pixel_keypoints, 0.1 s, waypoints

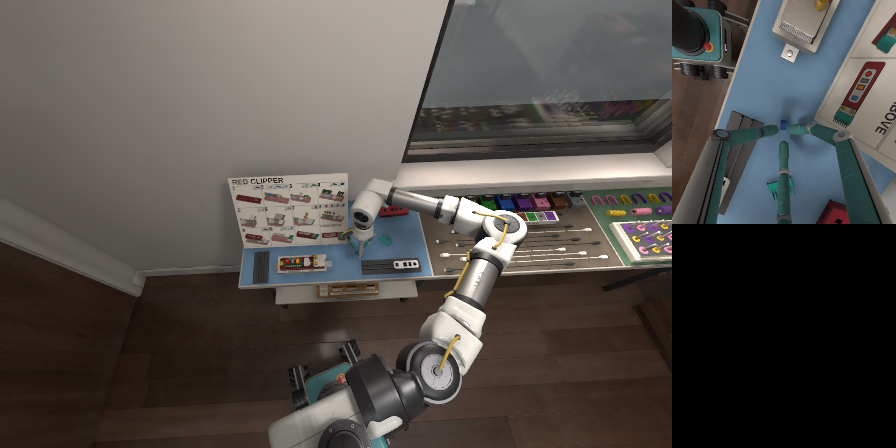R 89 96 1063, 0 49 87, 4 -87 49, 20, tips 0 -16 200, 14 8 200, -14 8 199. Base. Head -22 60. Camera 1010, 0 -49 -87

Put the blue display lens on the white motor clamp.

R524515503522543503522529503t500500500i499501500m501500500 B500500500 E502500
